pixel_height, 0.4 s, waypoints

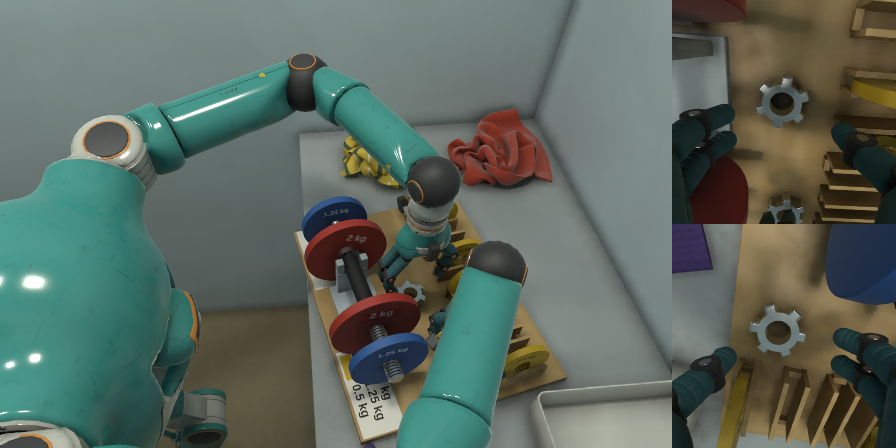R 187 746 370, 0 100 1, -54 0 84, 73, tips 0 -46 145, 12 45 147, -12 45 146. L 128 736 516, 0 100 2, 95 0 31, 74, tips 0 46 145, 12 -45 146, -12 -45 147. Base. Camera 826, -1 76 66, 100 1 0

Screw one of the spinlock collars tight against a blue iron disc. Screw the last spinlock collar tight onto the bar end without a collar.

R464359071500497500501t500500500i500500500m500500500 L413284070499488500501t500500500i500500500m500500500 B500500500
